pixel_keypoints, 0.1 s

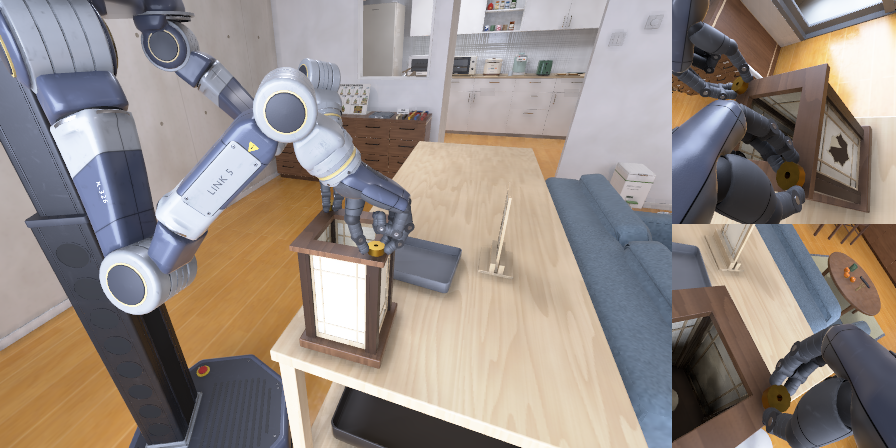R 59 30 489, 3 88 47, 97 -14 20, 19, tips 16 30 124, 24 64 125, 6 64 125, -9 40 59, -21 40 54. L -14 -43 630, 3 88 48, -25 -46 85, 19, tips 15 -28 124, 24 -62 126, 6 -62 126, -10 -40 61, -21 -40 55. Base. Camera 512, -3 -88 -47

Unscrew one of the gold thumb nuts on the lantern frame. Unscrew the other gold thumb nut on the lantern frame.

R541413500533532493544523507t499510497i500496499m500495498r499501498l500501498 L489373500488463487496468514t501491498i499505498m500507497r500500498l500500498 B500500500
